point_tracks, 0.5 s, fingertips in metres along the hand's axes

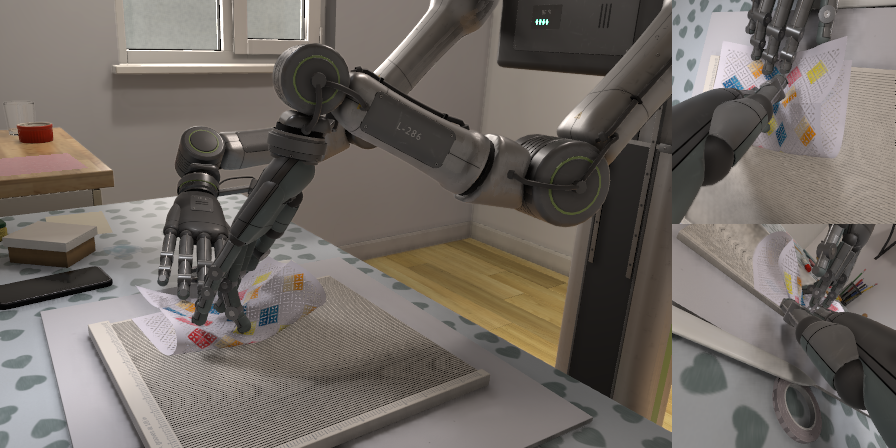R -199 112 890, -11 99 4, 30 7 -95, 35, tips 66 124 89, 32 171 115, 5 182 122, -21 172 116, -47 143 105. L -37 82 698, 41 91 9, 89 -38 -24, 11, tips 67 -123 89, 31 -167 120, 4 -137 147, -21 -172 116, -47 -146 101. Camera 1106, 3 -95 -30
0: (210.8, 218.0, 0.886)
1: (201.1, 294.0, 0.917)
2: (204.5, 300.9, 0.864)
3 thumb: (0.066, 0.124, 0.089)
4 index: (0.032, 0.171, 0.115)
5 middle: (0.005, 0.182, 0.122)
6 ring: (-0.021, 0.172, 0.116)
7 little: (-0.047, 0.143, 0.105)
10: (260.8, 199.8, 0.687)
11: (315.6, 287.8, 0.695)
12: (292.3, 297.1, 0.702)
13 thumb: (0.067, -0.123, 0.089)
14 index: (0.031, -0.167, 0.120)
15 middle: (0.004, -0.137, 0.147)
16 ring: (-0.021, -0.172, 0.116)
17 little: (-0.047, -0.146, 0.101)

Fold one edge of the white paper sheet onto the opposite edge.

0: (209.3, 221.4, 0.886)
1: (199.7, 297.3, 0.917)
2: (202.8, 304.5, 0.865)
5 middle: (0.005, 0.182, 0.121)
7 little: (-0.047, 0.146, 0.101)
10: (260.8, 201.2, 0.688)
11: (316.4, 288.7, 0.695)
12: (293.1, 298.2, 0.703)
13 thumb: (0.066, -0.124, 0.088)
14 index: (0.032, -0.170, 0.115)
15 middle: (0.005, -0.138, 0.148)
